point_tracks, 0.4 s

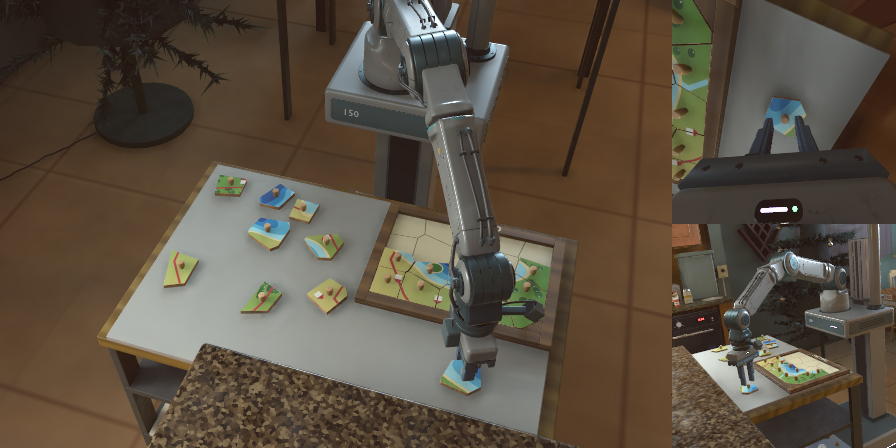R 213 230 1207, 1 68 73, 11 73 -68, 30. Base. Camera 1864, 0 -69 -72
0: (473.8, 320.1, 1.119)
1: (460.9, 350.0, 1.224)
2: (467.9, 376.2, 1.190)
base: (0.000, 0.000, 0.000)

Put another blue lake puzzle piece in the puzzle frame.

0: (472.4, 326.5, 1.130)
1: (459.7, 356.2, 1.234)
2: (466.9, 382.2, 1.199)
